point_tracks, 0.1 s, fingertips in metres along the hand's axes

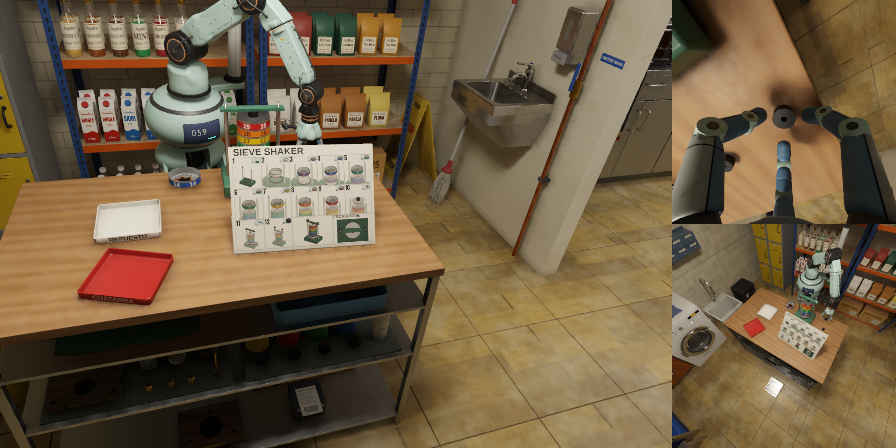R -108 -246 1798, -9 81 57, 67 -38 64, 46, tips 0 -31 147, 27 16 147, -27 15 147. Base. Camera 879, 8 -82 -57
0: (308.0, 127.5, 1.729)
1: (299.8, 159.8, 1.777)
2: (312.4, 154.7, 1.819)
3 thumb: (0.000, -0.031, 0.147)
4 index: (0.027, 0.016, 0.147)
5 middle: (-0.027, 0.015, 0.147)
base: (0.000, 0.000, 0.000)

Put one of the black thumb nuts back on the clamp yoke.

0: (308.1, 132.1, 1.739)
1: (300.0, 164.2, 1.787)
2: (312.6, 159.0, 1.829)
4 index: (0.027, 0.015, 0.147)
